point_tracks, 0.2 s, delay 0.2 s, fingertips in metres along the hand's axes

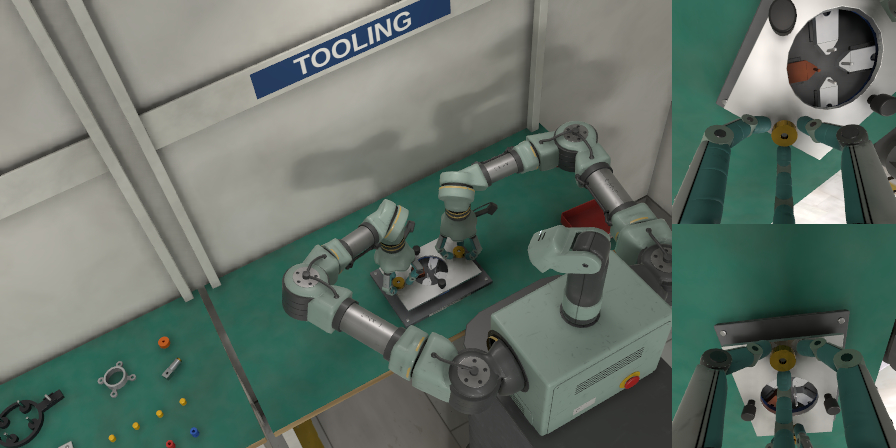R 311 67 1818, 15 63 76, -17 77 -61, 35, tips 0 -25 147, 22 12 147, -22 13 146. L 154 141 1788, 15 63 76, 99 -10 -11, 35, tips 0 25 147, 22 -13 146, -22 -13 147. Base. Camera 1535, -16 -63 -76
0: (457.4, 219.2, 1.727)
1: (459.3, 241.0, 1.835)
2: (457.9, 258.4, 1.802)
3 thumb: (0.000, -0.025, 0.147)
4 index: (0.022, 0.012, 0.147)
5 middle: (-0.022, 0.013, 0.146)
10: (392.9, 250.9, 1.697)
11: (408.3, 279.1, 1.785)
12: (386.3, 281.2, 1.791)
13 thumb: (0.000, 0.025, 0.147)
14 index: (0.022, -0.013, 0.146)
15 middle: (-0.022, -0.013, 0.147)
base: (0.000, 0.000, 0.000)

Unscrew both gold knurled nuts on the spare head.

0: (457.3, 219.1, 1.727)
1: (467.0, 246.7, 1.820)
2: (449.8, 252.0, 1.818)
3 thumb: (0.000, -0.020, 0.147)
4 index: (0.017, 0.009, 0.147)
5 middle: (-0.018, 0.011, 0.146)
10: (392.9, 251.4, 1.697)
11: (401.6, 287.0, 1.774)
12: (392.9, 274.0, 1.802)
13 thumb: (0.000, 0.020, 0.147)
14 index: (0.018, -0.011, 0.146)
15 middle: (-0.017, -0.010, 0.147)
